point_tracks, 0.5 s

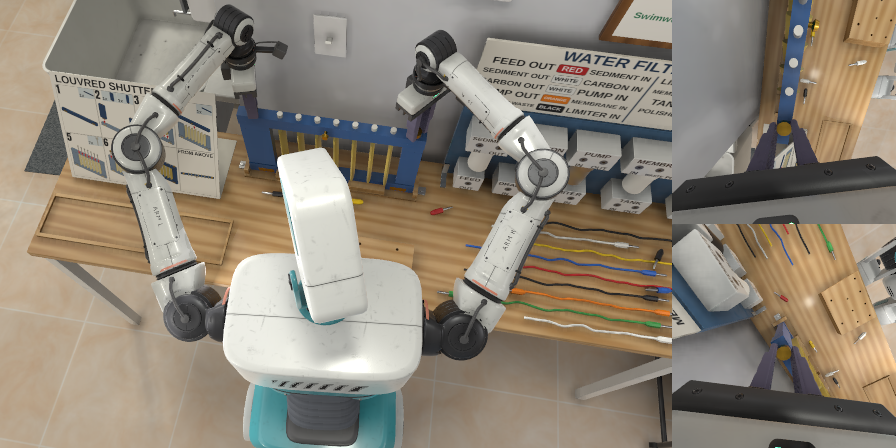R 187 -214 1255, 0 42 91, -75 60 -28, 26. L -196 -273 1282, 0 42 91, 12 90 -41, 26. Base. Camera 2106, 0 -42 -91
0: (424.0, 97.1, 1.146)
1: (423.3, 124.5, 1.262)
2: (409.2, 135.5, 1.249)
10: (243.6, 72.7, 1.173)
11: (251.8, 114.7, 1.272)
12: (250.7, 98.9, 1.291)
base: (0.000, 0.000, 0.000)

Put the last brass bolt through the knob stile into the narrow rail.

0: (423.5, 97.6, 1.147)
1: (422.0, 126.6, 1.260)
2: (409.5, 133.3, 1.253)
10: (243.9, 73.1, 1.173)
11: (246.9, 112.1, 1.276)
12: (255.6, 102.2, 1.288)
